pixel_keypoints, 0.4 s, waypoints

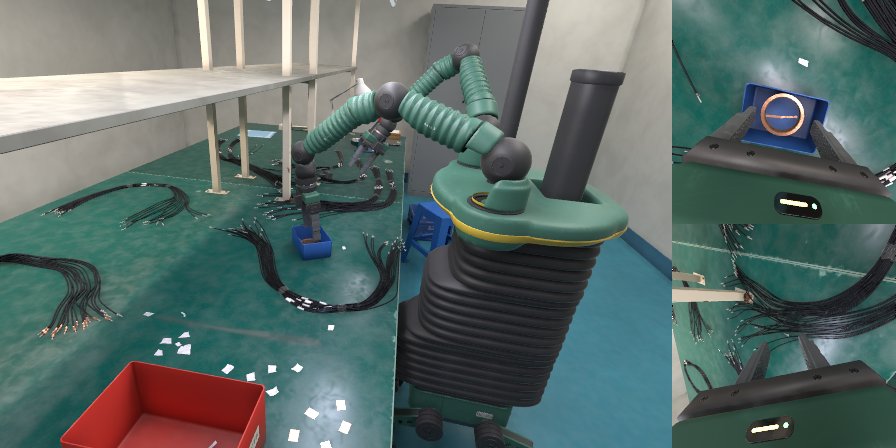R 88 -234 1576, -56 77 30, 78 37 50, 50. L -80 20 1257, 7 89 45, 34 41 -85, 94. Base. Camera 1362, 6 -91 -41

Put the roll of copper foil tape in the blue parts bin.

R537378500514408500526420500 L481422469490486469479466471 B500500500
